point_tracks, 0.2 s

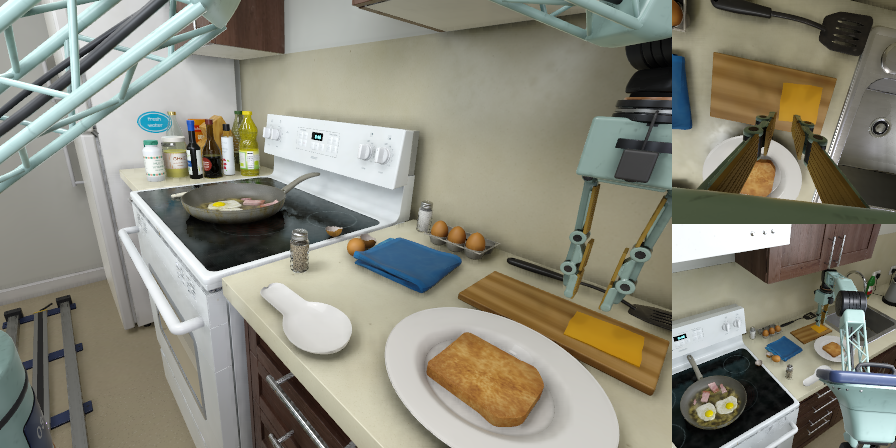R 386 94 488, -6 94 35, 69 29 -66, 32. Base. Camera 1259, 4 -93 -35
0: (620.7, 210.0, 0.446)
1: (571.3, 278.7, 0.505)
2: (613.0, 293.1, 0.471)
base: (0.000, 0.000, 0.000)

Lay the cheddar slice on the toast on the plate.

0: (631.1, 210.1, 0.460)
1: (582.6, 276.9, 0.520)
2: (623.9, 290.4, 0.486)
